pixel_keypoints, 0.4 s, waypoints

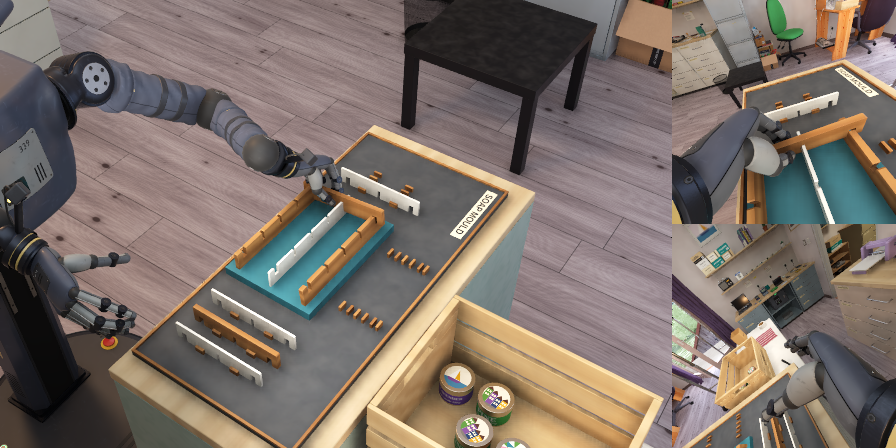R -320 96 1257, 89 12 44, 23 72 -66, 96, tips 15 -12 123, 21 106 124, 4 106 125, -13 107 122, -28 104 102. L -6 -56 1780, 40 77 50, -52 64 -57, 5, tips 17 -36 124, 24 -55 126, 6 -57 125, -10 -43 56, -22 -42 51. Camera 1273, -1 -71 -70

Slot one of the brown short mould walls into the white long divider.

R209582500288550500293638500 L474393501492467500500454502t500503500i500498500m500498500r500500500l501501500
